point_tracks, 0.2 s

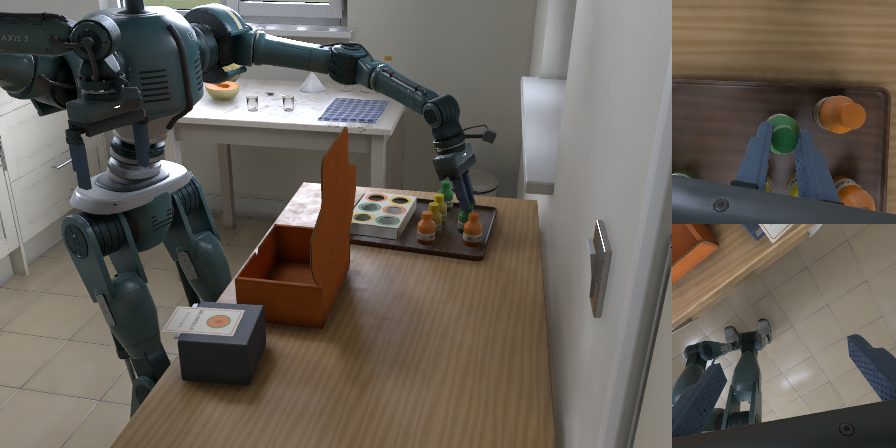R -356 -87 1147, 1 91 42, -54 35 -76, 110. L 288 -47 1566, 31 92 24, -48 37 -80, 21. Base. Camera 1536, -1 -91 -42
0: (103.1, 95.3, 1.097)
1: (144.0, 157.3, 1.197)
2: (80.8, 181.2, 1.098)
10: (451.6, 149.9, 1.538)
11: (463.2, 204.8, 1.549)
12: (469.5, 198.4, 1.582)
base: (0.000, 0.000, 0.000)

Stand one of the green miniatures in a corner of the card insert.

0: (103.2, 95.2, 1.097)
1: (144.1, 157.1, 1.197)
2: (80.9, 181.1, 1.098)
10: (452.4, 137.9, 1.526)
11: (464.4, 193.0, 1.540)
12: (470.1, 187.4, 1.569)
